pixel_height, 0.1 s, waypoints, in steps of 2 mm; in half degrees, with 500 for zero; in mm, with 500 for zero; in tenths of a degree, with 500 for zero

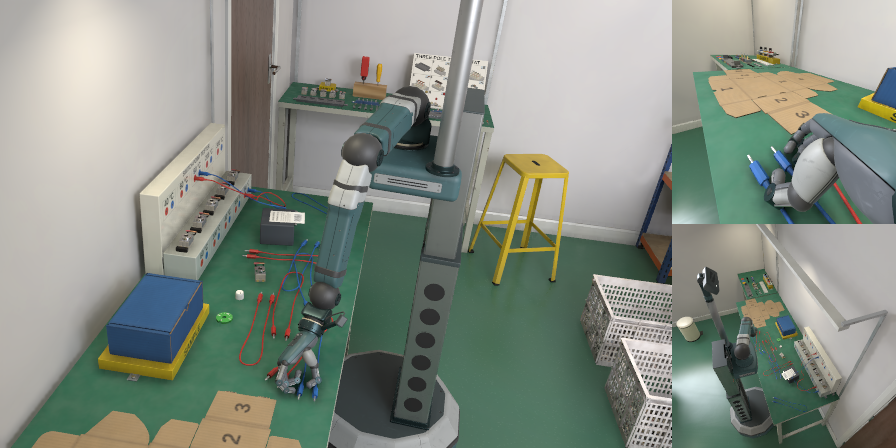R 4 1024 1083, 27 81 -52, -89 0 -46, 16, tips 17 25 107, 17 69 107, 6 43 74. Base. Camera 1824, 4 47 88, 100 -8 0

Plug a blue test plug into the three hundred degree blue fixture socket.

R300394397500502501501t500500500m500500500 B500500500
